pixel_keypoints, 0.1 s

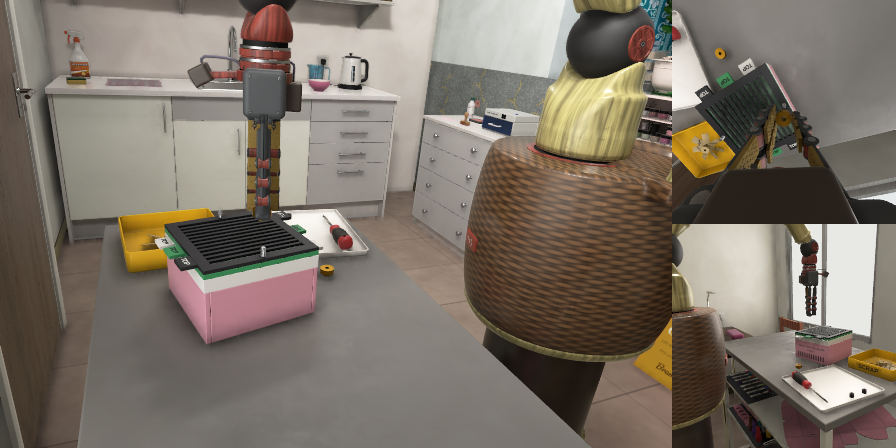R -102 -32 665, -7 93 37, 13 38 -92, 25. Camera 434, 7 -92 -37

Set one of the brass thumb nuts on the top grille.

R428349507427470504426484510
